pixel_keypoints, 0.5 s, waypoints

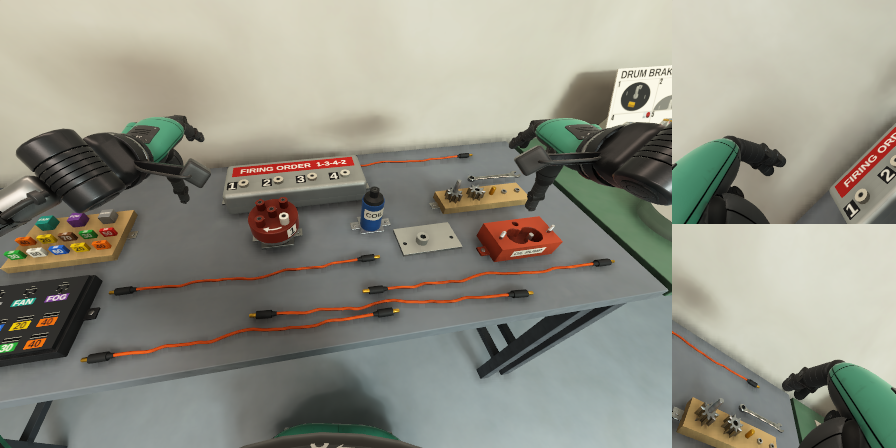R 318 -87 460, 14 35 93, 6 -94 34, 96, tips 15 -12 123, 24 105 124, 6 106 125, -10 40 66, -22 39 60. L -259 -103 484, -11 25 96, -3 97 -25, 96, tips 15 12 123, 24 -105 124, 6 -106 125, -10 -40 67, -21 -39 60. Base. Camera 532, 0 -68 -74

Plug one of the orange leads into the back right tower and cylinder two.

R704357518669465534661372510t500500500i500500500m499500500r500500500l500500500 L318352500t500500500i500500500r500500500l499500500
